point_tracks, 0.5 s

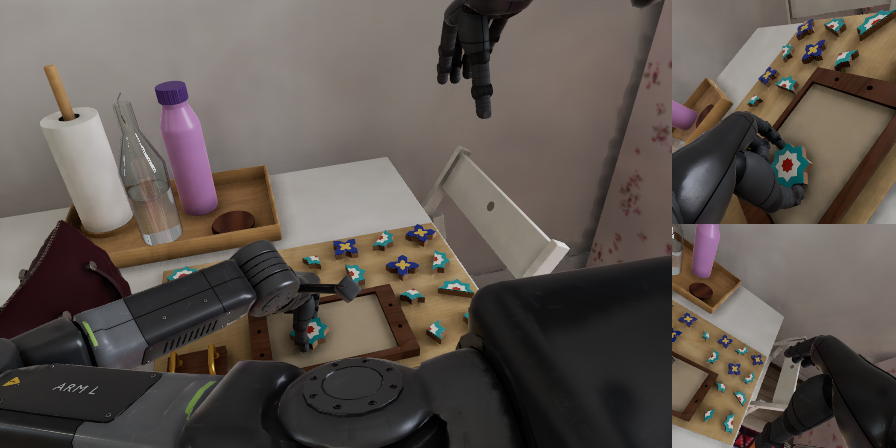R 151 -159 584, 6 82 57, -15 -56 82, 96, tips 15 -12 123, 21 106 124, 4 106 125, -13 107 122, -28 104 102. L -43 166 788, 7 82 57, -17 57 -80, 34, tips 15 -13 125, 15 -80 125, 6 -45 63, -11 -43 56, -22 -42 51. Base. Camera 621, -6 -82 -57
0: (472.9, -23.6, 0.516)
1: (482.6, 106.4, 0.537)
2: (446.5, 73.3, 0.632)
3: (0.015, -0.012, 0.123)
4: (0.021, 0.106, 0.124)
5: (0.004, 0.106, 0.125)
6: (-0.013, 0.107, 0.122)
7: (-0.028, 0.104, 0.102)
10: (299.8, 269.4, 0.720)
11: (304.1, 340.1, 0.766)
12: (311.4, 314.9, 0.810)
13: (0.015, -0.013, 0.125)
14: (0.015, -0.080, 0.125)
15: (0.006, -0.045, 0.063)
16: (-0.011, -0.043, 0.056)
17: (-0.022, -0.042, 0.051)
base: (0.000, 0.000, 0.000)

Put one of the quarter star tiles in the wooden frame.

10: (298.0, 256.1, 0.706)
11: (302.6, 328.7, 0.753)
12: (310.1, 304.1, 0.795)
14: (0.015, -0.079, 0.125)
15: (0.006, -0.043, 0.074)
16: (-0.009, -0.039, 0.064)
17: (-0.021, -0.039, 0.058)
